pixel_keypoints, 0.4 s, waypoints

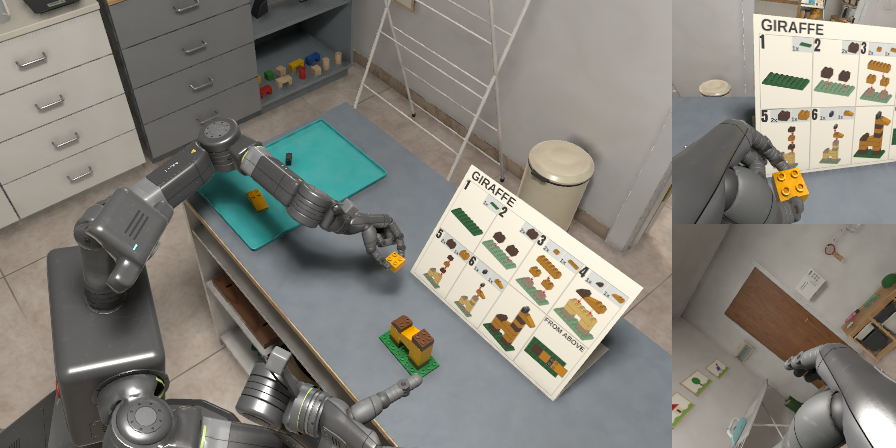R 118 249 783, 97 -22 12, 24 65 -72, 96, tips 15 -12 123, 21 106 124, 4 106 125, -13 107 122, -28 104 102. L 122 73 1309, 48 85 23, -71 53 -47, 15, tips 15 -26 124, 15 -67 125, 7 -45 63, -10 -43 56, -22 -42 51. Base. Camera 1174, 0 -66 -75

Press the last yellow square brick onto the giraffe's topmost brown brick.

R502828500576733500609851500t500500500 L550531450572612450578605445t501487497i502514496m500501500r500501500l501500500 B500500500
